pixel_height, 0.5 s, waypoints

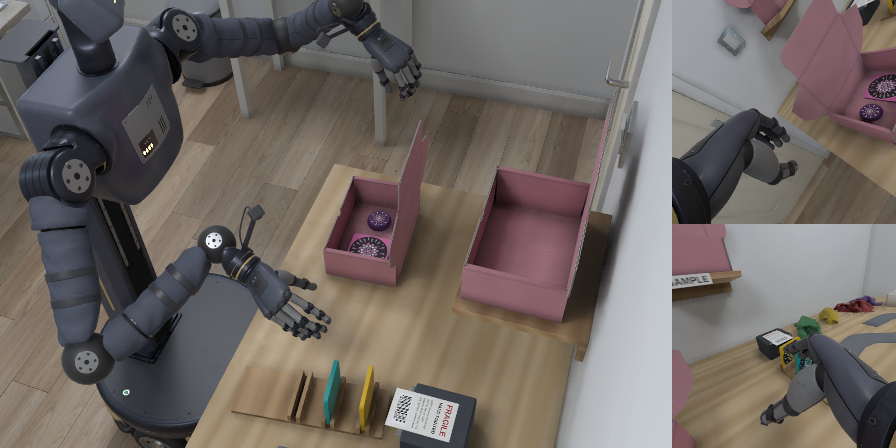R -111 1176 856, 79 62 1, 23 -28 -93, 96, tips 15 -12 123, 21 101 126, 4 107 125, -13 107 122, -28 104 102. L 64 1075 1353, 20 98 0, -69 14 71, 30, tips 15 -24 125, 21 -69 125, 4 -69 125, -12 -69 121, -27 -71 109. Base. Camera 1313, -5 74 67, 100 6 0

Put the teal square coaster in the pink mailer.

R296355131528539451499t500499500i500504498r500500500l500499501 L395090237500500500499t500500500i500500500m500500500r500500500l500500500
